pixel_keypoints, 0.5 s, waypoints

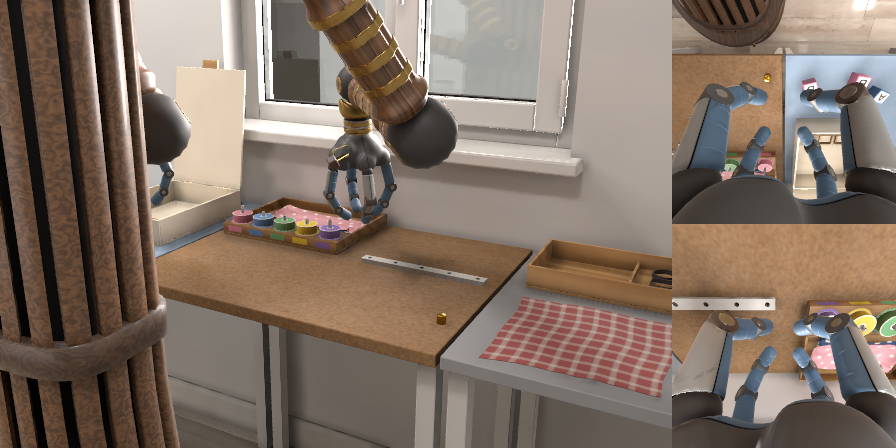R 55 -29 1581, 5 92 38, -25 -36 90, 48, tips 0 -34 177, 32 0 177, 0 34 177, -31 0 177. L -431 -54 1528, 0 95 30, -96 8 -25, 70, tips 0 45 179, 45 0 178, 0 -45 179, -45 0 179. Base. Camera 560, 0 -95 -30

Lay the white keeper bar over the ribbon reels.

R577420457581511449570495456t500498502i505500502m500503502r494500502 L293378500274463500321458501t500501500i499500500m500500500r500500500 B500500500
